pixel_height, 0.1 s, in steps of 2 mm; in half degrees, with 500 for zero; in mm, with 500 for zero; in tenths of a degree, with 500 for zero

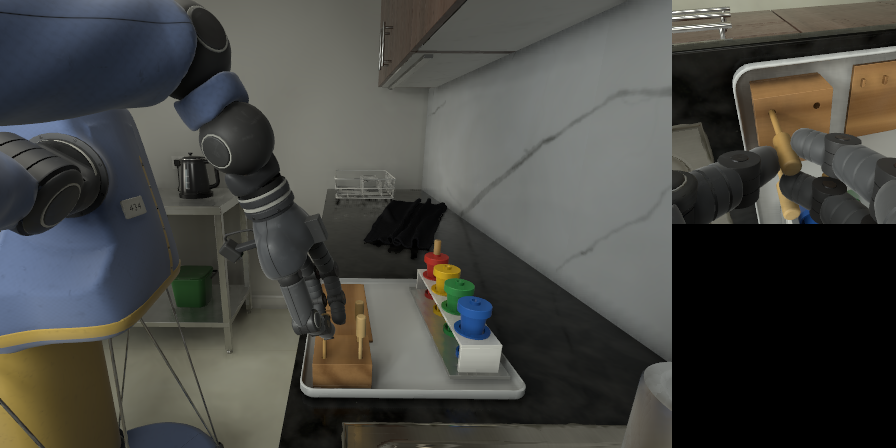R -12 250 428, 35 92 19, 11 -24 96, 2, tips 0 -14 177, 15 14 179, -15 8 177. Base. Camera 1219, 0 26 97, 100 -1 0

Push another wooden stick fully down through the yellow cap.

R325306494500500500498t500505498i500493498m500500500 B500500500
